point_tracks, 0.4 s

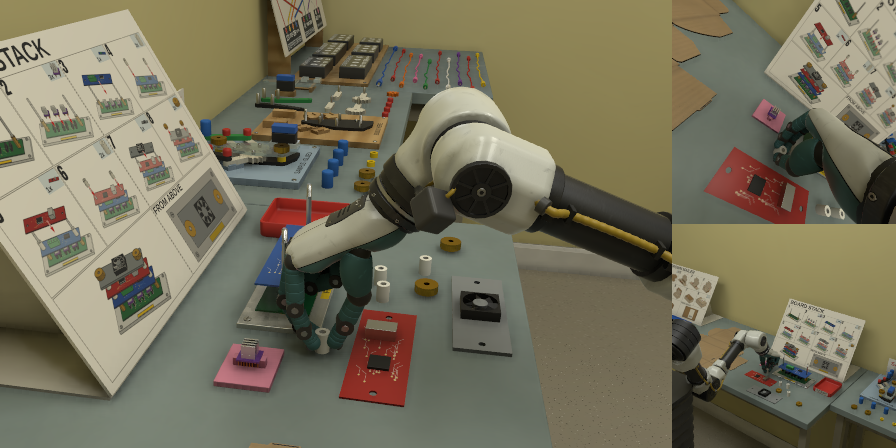R -12 102 648, -5 92 40, -99 -11 12, 4, tips 16 36 125, 23 55 125, 7 56 125, -10 43 56, -22 42 51. Base. Camera 372, 3 -92 -40
0: (329.3, 214.2, 0.600)
1: (335.6, 334.1, 0.646)
2: (309.8, 330.7, 0.649)
3: (0.016, 0.036, 0.125)
4: (0.023, 0.055, 0.125)
5: (0.007, 0.056, 0.125)
6: (-0.010, 0.043, 0.056)
7: (-0.022, 0.042, 0.051)
base: (0.000, 0.000, 0.000)

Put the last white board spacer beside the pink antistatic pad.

0: (329.5, 216.1, 0.602)
1: (333.4, 335.3, 0.648)
2: (312.4, 332.5, 0.650)
3: (0.016, 0.049, 0.120)
4: (0.022, 0.049, 0.123)
5: (0.006, 0.049, 0.122)
7: (-0.021, 0.041, 0.052)
